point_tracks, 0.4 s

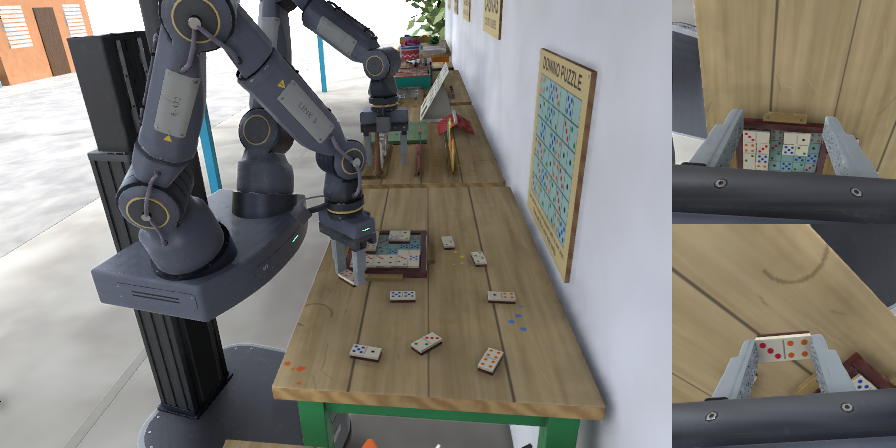R 26 90 912, 8 91 40, -59 -28 76, 46. L 122 -157 1185, 9 91 41, 98 -1 -19, 70. Base. Camera 518, -8 -91 -41
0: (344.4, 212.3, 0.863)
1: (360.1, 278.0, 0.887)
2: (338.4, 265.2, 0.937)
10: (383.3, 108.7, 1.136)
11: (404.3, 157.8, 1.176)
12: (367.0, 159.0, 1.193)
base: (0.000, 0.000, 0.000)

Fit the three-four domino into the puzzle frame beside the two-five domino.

0: (362.9, 189.8, 0.959)
1: (370.7, 250.1, 0.983)
2: (362.1, 238.8, 1.033)
10: (377.6, 77.2, 1.172)
11: (398.0, 125.9, 1.213)
12: (361.9, 127.5, 1.230)
